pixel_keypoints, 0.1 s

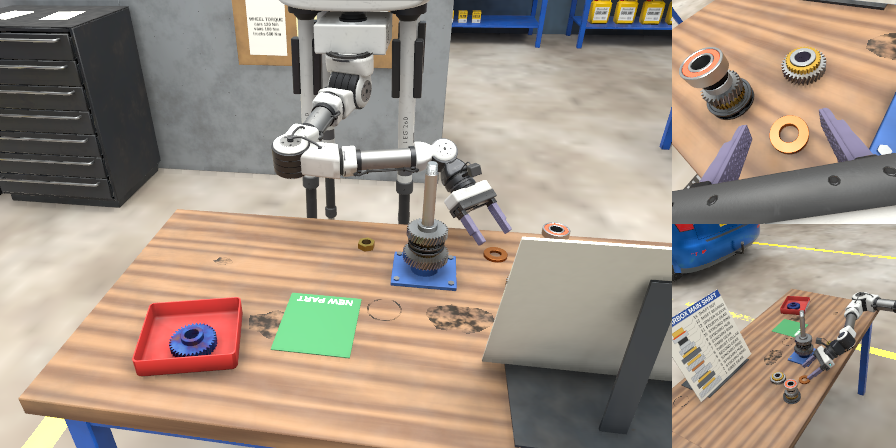R 359 21 1240, 47 84 -28, -83 30 -47, 76. Base. Camera 726, -2 -85 -52

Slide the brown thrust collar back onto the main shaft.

R628453501 B500500500
